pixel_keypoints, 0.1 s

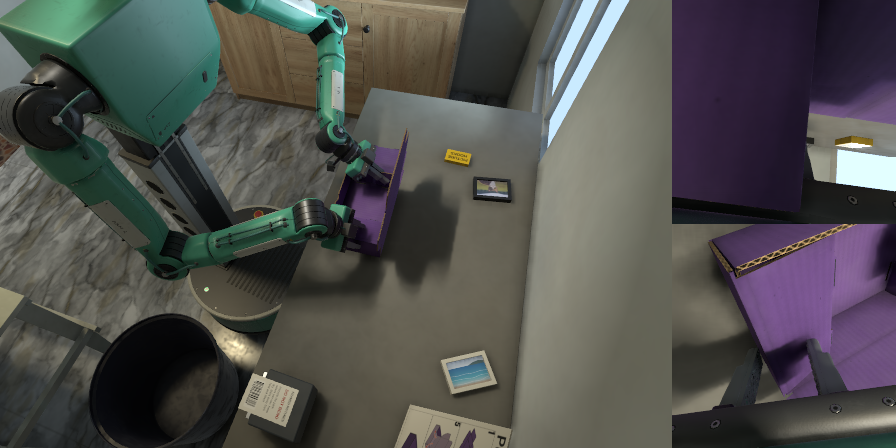R 59 31 1052, 56 21 80, 25 -97 9, 45. L 148 -136 1181, 78 51 36, 33 -82 46, 2. Base. Camera 1812, -9 -51 -85

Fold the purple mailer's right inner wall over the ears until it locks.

R497495516520533502526504510 L518399504549430501547436505 B500500500
